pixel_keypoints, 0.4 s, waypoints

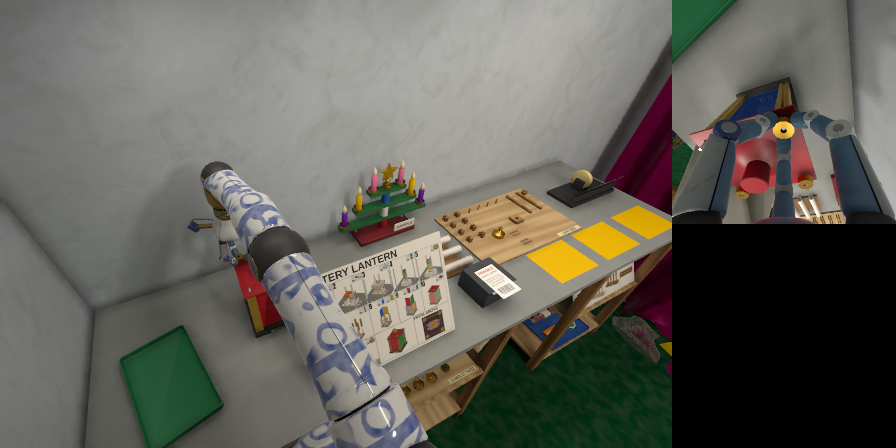R -268 90 909, 0 77 63, 40 -58 71, 19, tips 0 -17 147, 15 9 146, -16 9 146. Base. Camera 857, 0 -76 -65

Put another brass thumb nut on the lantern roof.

R394497501398548515407545489t500511495i486492493m512491493 B500500500
